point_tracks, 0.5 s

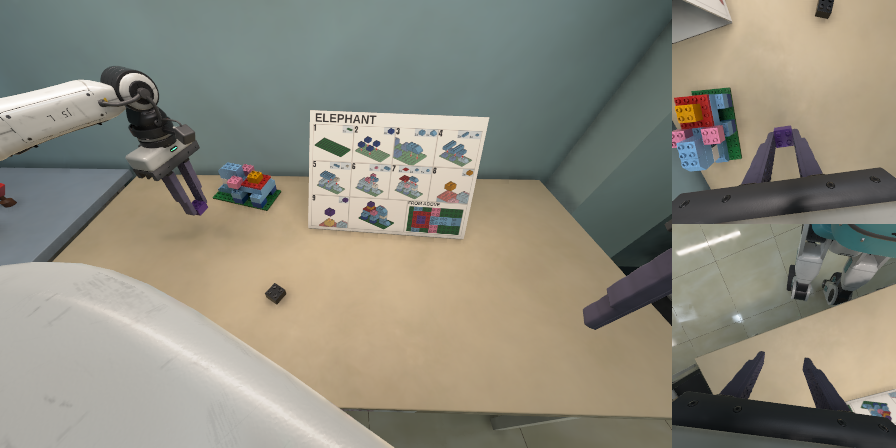R 333 119 267, 0 69 73, -87 -37 34, 70. L -343 -48 599, 1 69 72, -25 70 -67, 30. Base. Head 30 47. Camera 508, 0 -69 -73
0: (791.0, 273.4, 0.179)
1: (698.5, 355.4, 0.251)
2: (590.8, 312.3, 0.282)
10: (170.3, 160.3, 0.512)
11: (187.6, 210.3, 0.582)
12: (200.7, 197.0, 0.615)
base: (0.000, 0.000, 0.000)
head: (0.524, 0.813)

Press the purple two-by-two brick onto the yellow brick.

0: (790.8, 273.3, 0.179)
1: (698.3, 355.4, 0.251)
2: (590.8, 312.3, 0.282)
10: (213.1, 127.2, 0.555)
11: (227.5, 173.8, 0.636)
12: (231.8, 169.6, 0.649)
